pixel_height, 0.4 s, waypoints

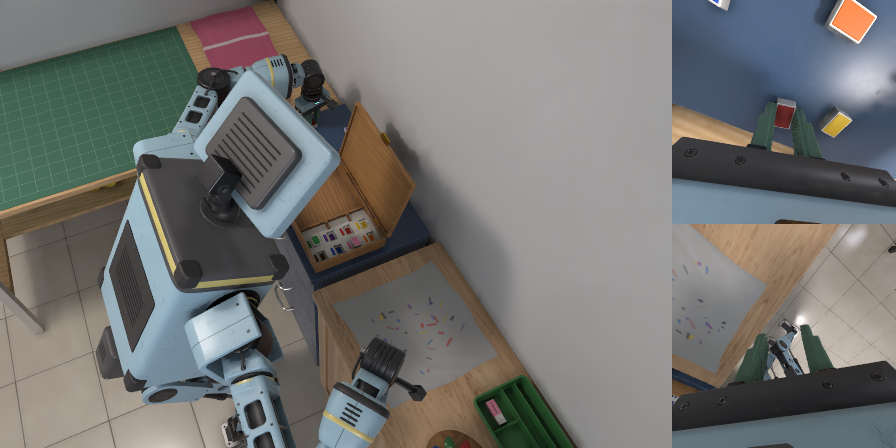R 105 1267 401, 1 100 1, -26 1 -96, 40. L -61 1425 1383, 0 100 0, -78 0 -62, 21. Base. Camera 1445, 1 83 56, 100 -1 0

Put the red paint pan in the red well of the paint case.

L312114059500500500479 B500500500
